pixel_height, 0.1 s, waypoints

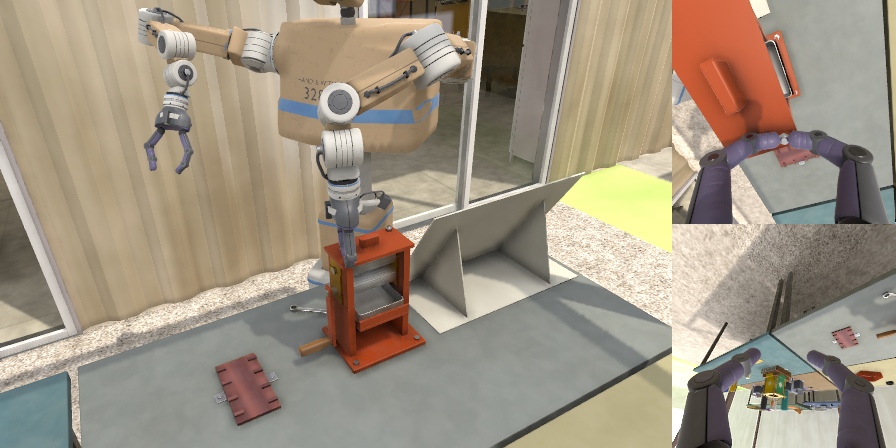R -449 451 1143, -18 84 -50, 97 7 -23, 54, tips 0 -35 146, 0 35 146. L -4 533 805, 0 100 0, 16 0 -99, 7, tips 0 12 129, 0 -12 130. Base. Camera 788, -2 49 87, 100 5 0

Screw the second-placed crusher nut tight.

R165166337500500501501t500500500i500501500 L346260256500560500493t500488492i500519487 B500500500
